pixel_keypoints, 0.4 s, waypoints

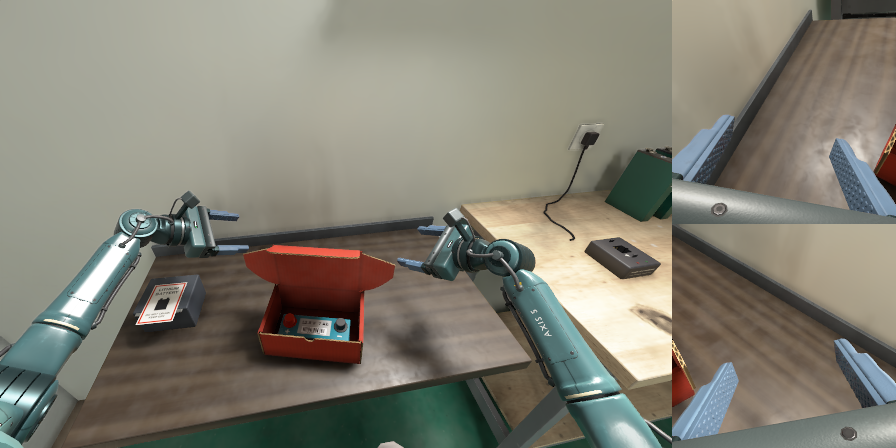R 181 51 656, -54 -4 84, 59 -73 34, 85. L -241 22 696, 69 6 72, 39 80 -44, 85. Base. Head 10 36. Camera 616, 0 -81 -59

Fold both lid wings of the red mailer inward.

R618549473560568476580512476 L347520465406550471396495470 B500500500
